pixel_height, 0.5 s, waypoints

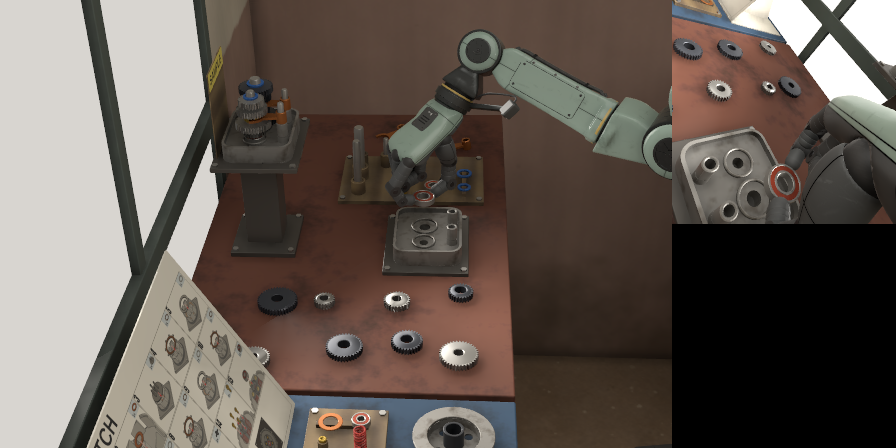R 93 1002 1581, -3 100 -2, -87 -3 -49, 19, tips 22 30 129, 23 82 131, 8 53 78, -14 51 69. Base. Camera 1079, -3 55 83, 100 5 0

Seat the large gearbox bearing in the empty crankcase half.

R422221035502500497485t501503499i501495499m500501499r500499500 B500500500
